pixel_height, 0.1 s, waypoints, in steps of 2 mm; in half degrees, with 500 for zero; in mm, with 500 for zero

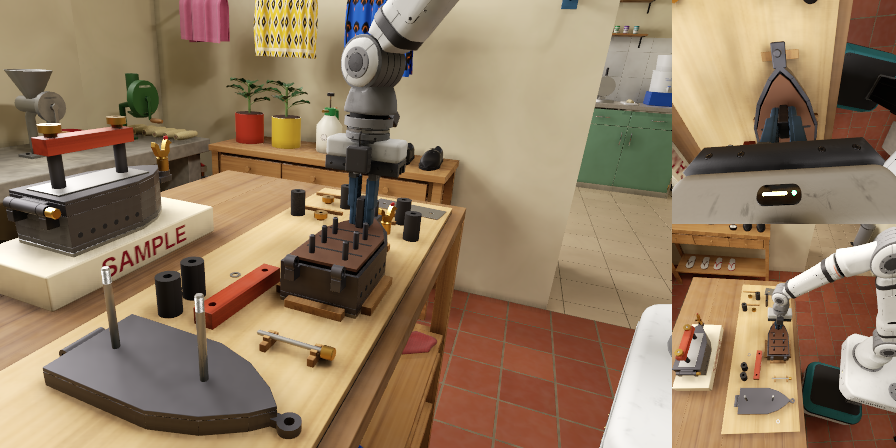R 51 226 659, 0 100 -1, 93 0 -38, 12. Camera 1139, 2 34 94, 100 -5 0

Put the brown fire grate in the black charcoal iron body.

R359233441501502500488
